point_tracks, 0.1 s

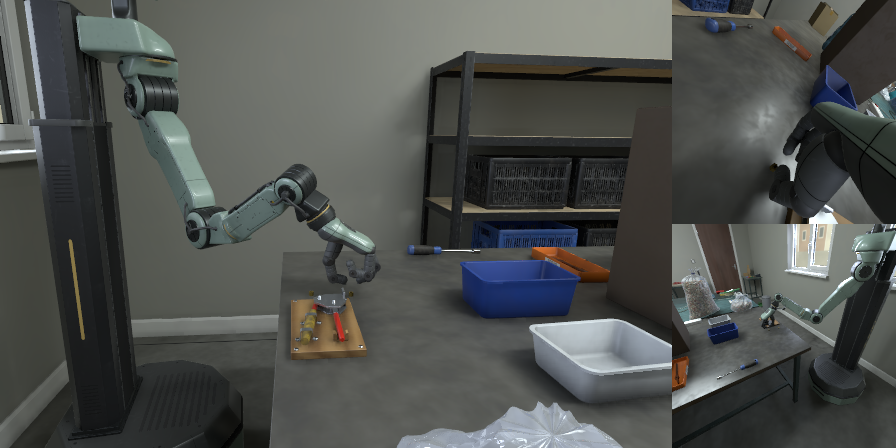R 36 138 919, -1 98 22, 100 -1 10, 7, tips 22 37 129, 24 75 130, 8 52 90, -13 48 80. Base. Camera 361, 1 -98 -22
0: (351.8, 232.6, 0.893)
1: (344.8, 284.4, 0.918)
2: (356.8, 284.0, 0.921)
3: (0.022, 0.037, 0.129)
4: (0.024, 0.075, 0.130)
5: (0.008, 0.052, 0.090)
6: (-0.013, 0.048, 0.080)
base: (0.000, 0.000, 0.000)

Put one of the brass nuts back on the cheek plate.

0: (351.7, 235.3, 0.894)
1: (344.8, 286.9, 0.919)
2: (356.7, 286.6, 0.922)
4: (0.024, 0.076, 0.130)
5: (0.008, 0.053, 0.089)
